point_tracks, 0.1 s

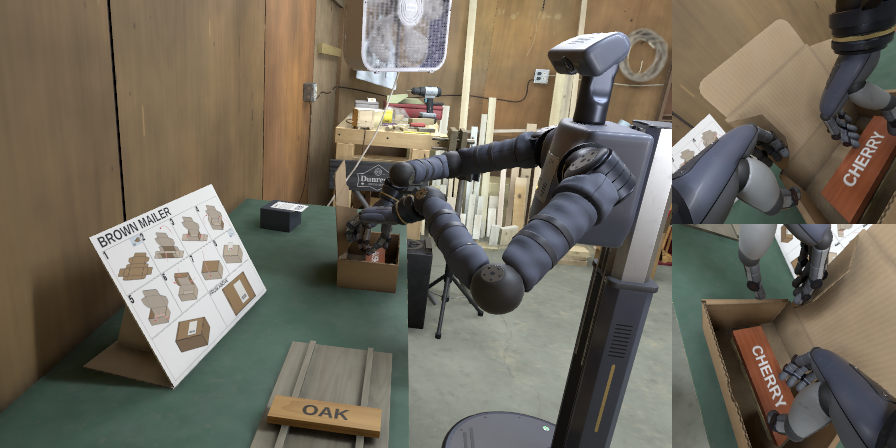R 118 68 1457, 8 92 37, -88 24 -41, 43, tips 15 19 124, 21 77 126, 4 76 126, -12 76 121, -27 78 109. L 75 48 1316, -36 82 45, 78 53 -34, 43, tips 15 -19 125, 21 -76 126, 4 -77 126, -13 -76 122, -27 -78 109. Base. Camera 579, 6 -95 -31
0: (373.8, 207.6, 1.413)
1: (385.0, 243.7, 1.470)
2: (366.4, 249.3, 1.445)
3: (0.015, 0.019, 0.124)
4: (0.021, 0.077, 0.126)
5: (0.004, 0.076, 0.126)
6: (-0.012, 0.076, 0.121)
7: (-0.027, 0.078, 0.109)
10: (382.1, 202.9, 1.262)
11: (373.3, 247.9, 1.306)
12: (354.2, 234.9, 1.327)
13: (0.015, -0.019, 0.125)
14: (0.021, -0.076, 0.126)
15: (0.004, -0.077, 0.126)
16: (-0.013, -0.076, 0.122)
17: (-0.027, -0.078, 0.109)
base: (0.000, 0.000, 0.000)

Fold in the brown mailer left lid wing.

0: (372.7, 212.8, 1.417)
1: (385.9, 247.6, 1.477)
2: (365.8, 254.5, 1.451)
4: (0.021, 0.088, 0.126)
5: (0.004, 0.077, 0.127)
6: (-0.013, 0.076, 0.121)
10: (381.9, 207.4, 1.232)
11: (373.9, 253.2, 1.278)
12: (356.3, 238.9, 1.307)
14: (0.021, -0.075, 0.126)
15: (0.004, -0.078, 0.126)
17: (-0.027, -0.077, 0.109)
